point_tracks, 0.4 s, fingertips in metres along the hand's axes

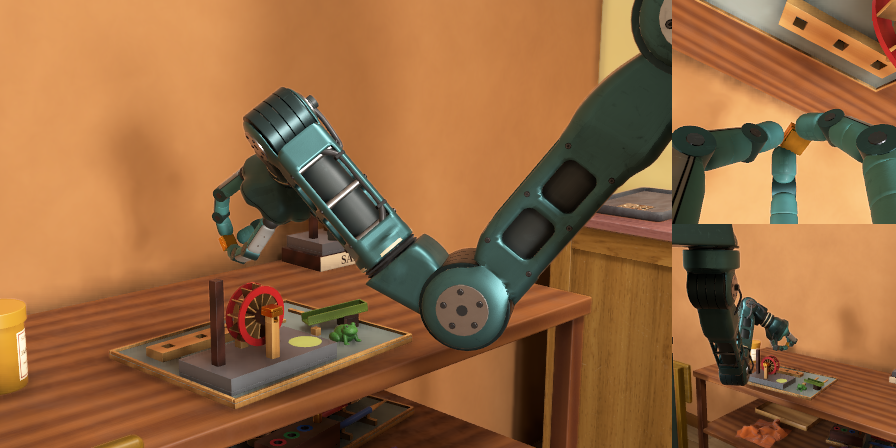R -124 16 1199, -52 55 66, -74 11 -66, 13, tips 0 -10 148, 16 9 152, -14 8 151. Camera 412, 0 -98 -21
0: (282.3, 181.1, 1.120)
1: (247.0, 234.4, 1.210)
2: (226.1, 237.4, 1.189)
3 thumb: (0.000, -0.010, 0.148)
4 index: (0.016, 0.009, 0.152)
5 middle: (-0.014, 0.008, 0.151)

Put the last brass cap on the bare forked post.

0: (269.7, 174.2, 1.112)
1: (238.9, 237.8, 1.195)
2: (228.3, 243.4, 1.180)
3 thumb: (0.000, -0.009, 0.148)
4 index: (0.006, 0.003, 0.146)
5 middle: (-0.004, 0.002, 0.146)
